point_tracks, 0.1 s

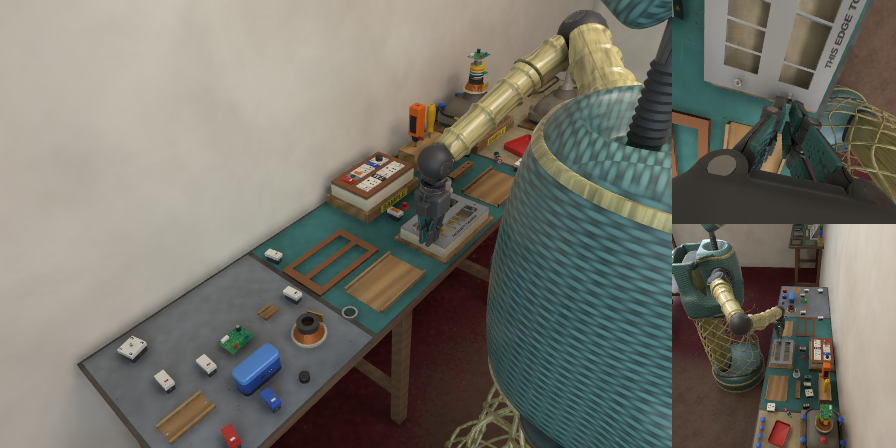R 255 32 1349, 6 80 60, 73 38 -57, 8. Camera 933, -6 -79 -61
0: (431.0, 198.5, 1.276)
1: (424.2, 232.8, 1.357)
2: (432.6, 236.8, 1.341)

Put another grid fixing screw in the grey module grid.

0: (430.4, 200.9, 1.279)
1: (424.9, 235.5, 1.357)
2: (431.0, 238.4, 1.346)
